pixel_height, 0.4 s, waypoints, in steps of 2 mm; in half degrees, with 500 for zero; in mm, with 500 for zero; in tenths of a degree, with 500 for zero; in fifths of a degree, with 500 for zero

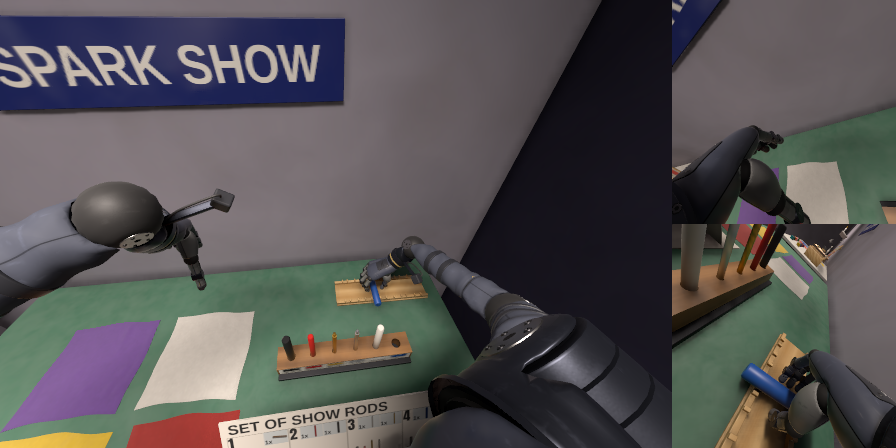R 145 716 486, 0 100 4, -99 0 -10, 39, tips 15 20 125, 21 74 126, 4 74 125, -13 74 122, -28 76 109. L -277 347 294, 0 100 0, 50 0 -86, 96, tips 15 12 123, 21 -106 124, 4 -106 125, -13 -107 122, -28 -104 102. Base. Head -30 40. Camera 1551, 0 64 77, 100 0 0

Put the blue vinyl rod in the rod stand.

R374287416500500500492t500508501i501497501m500496501r500500500l500499500 L197261602 B500500500
